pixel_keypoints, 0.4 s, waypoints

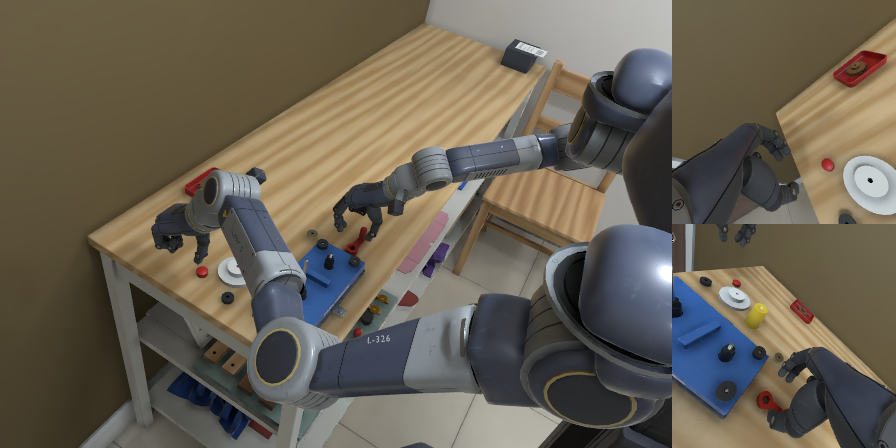R 42 14 1133, -15 73 66, -90 -38 22, 48, tips 15 15 124, 24 78 125, 6 78 126, -10 40 66, -21 39 60. L -275 49 960, -15 73 66, 85 44 -30, 39, tips 15 -20 124, 24 -73 125, 6 -74 125, -10 -40 66, -22 -39 59. Base. Camera 820, 15 -73 -66

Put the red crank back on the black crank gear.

R525472531528540529503523528t500502500i499498500m500499500r501500500l500500500 L348465500362548501340529499t500500500i500500500m500500500r500500499l501500499 B500500500
